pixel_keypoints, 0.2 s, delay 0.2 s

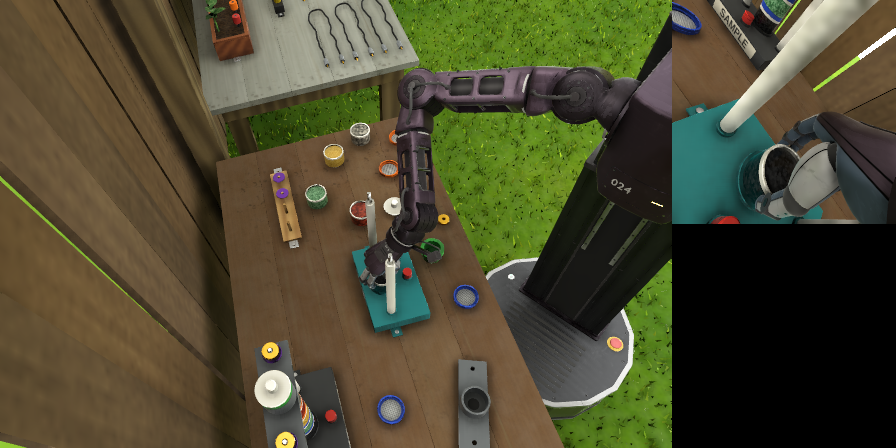R 108 124 1138, 9 49 87, -88 45 -16, 51, tips 13 6 105, 20 69 105, 5 70 105, -9 36 47, -18 35 43. Base. Camera 1099, -10 -54 -83

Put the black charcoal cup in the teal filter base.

R544544499559566499531589498t500495500i500504500m500504500r500499500l500500500
